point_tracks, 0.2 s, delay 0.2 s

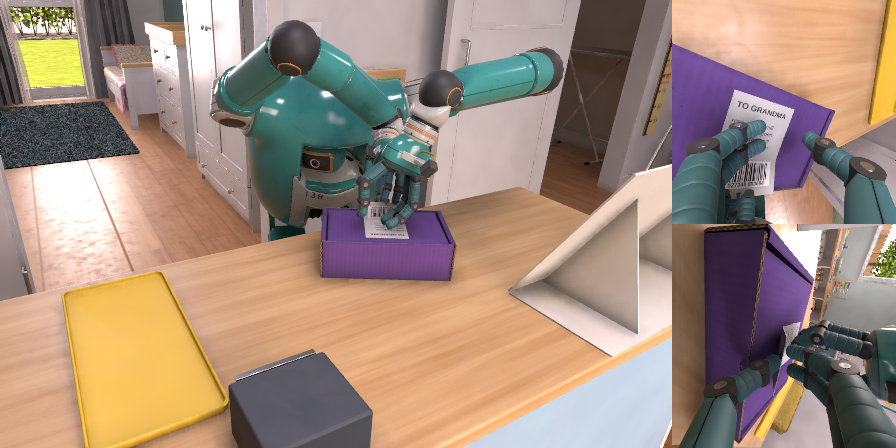R 100 -47 974, -5 79 -62, 28 -58 -76, 5, tips 0 -12 145, 12 10 147, -12 10 147. L 73 -18 902, -44 87 24, -84 -29 -46, 39, tips 0 29 145, 12 -27 146, -12 -28 146. Base. Camera 1269, 3 -91 -42
0: (386.2, 155.2, 1.048)
1: (384.6, 202.8, 0.984)
2: (389.2, 194.8, 0.965)
3: (0.000, -0.012, 0.145)
4: (0.012, 0.010, 0.147)
5: (-0.012, 0.010, 0.147)
10: (407.5, 152.4, 0.873)
11: (362.6, 207.8, 0.888)
12: (389.0, 217.8, 0.915)
13: (0.000, 0.029, 0.145)
14: (0.012, -0.027, 0.146)
15: (-0.012, -0.028, 0.146)
base: (0.000, 0.000, 0.000)

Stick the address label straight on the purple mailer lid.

0: (386.2, 155.3, 1.048)
1: (384.6, 202.8, 0.984)
2: (389.2, 194.8, 0.965)
3: (0.000, -0.011, 0.145)
10: (405.3, 164.1, 0.882)
11: (360.5, 218.6, 0.897)
12: (387.3, 228.4, 0.925)
14: (0.012, -0.029, 0.147)
15: (-0.012, -0.029, 0.147)
